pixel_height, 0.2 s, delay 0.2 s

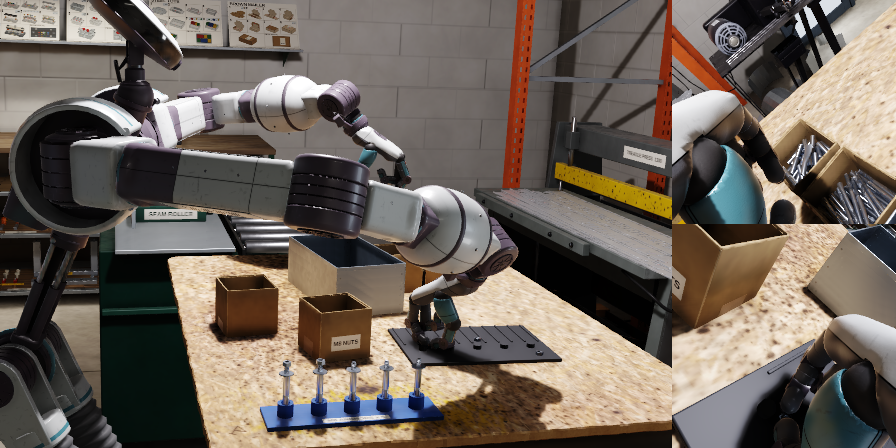R 212 606 1663, 2 100 -3, -63 3 78, 0, tips 24 43 133, 27 71 135, 9 55 82. L 130 393 2149, 0 100 0, -100 0 0, 8, tips 24 -38 133, 26 -79 136, 9 -54 93. Base. Camera 615, 1 21 98, 100 -4 0

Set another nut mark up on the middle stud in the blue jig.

R430345011t501504498i500495498m500501497 L382193222500500500499t500500500i500500500m500500500 B500500500
